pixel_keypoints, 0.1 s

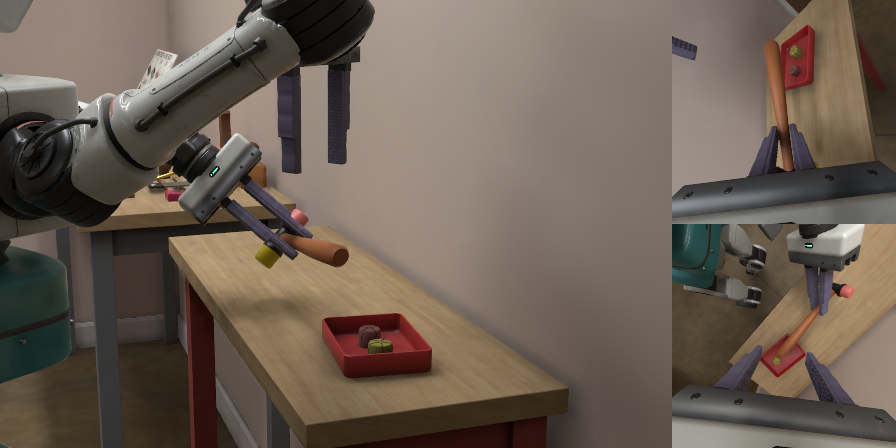R -26 -82 1254, 0 98 22, 61 -17 77, 80. L -55 27 1411, 77 64 -1, -63 76 -17, 21. Base. Camera 442, 0 -98 -22

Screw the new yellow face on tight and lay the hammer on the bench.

R478257500 L400445502456538505465523503
